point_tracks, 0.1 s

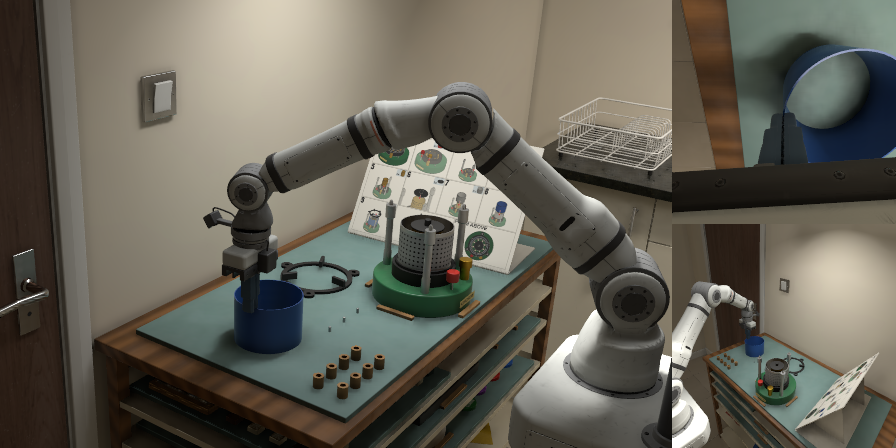R -154 145 1551, -5 93 37, 47 -30 83, 1. Base. Camera 815, 5 -93 -36
0: (249.8, 242.0, 1.507)
1: (246.0, 305.6, 1.542)
2: (252.3, 301.3, 1.559)
base: (0.000, 0.000, 0.000)

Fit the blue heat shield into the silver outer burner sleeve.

0: (250.0, 239.1, 1.505)
1: (246.2, 302.8, 1.541)
2: (252.5, 298.5, 1.558)
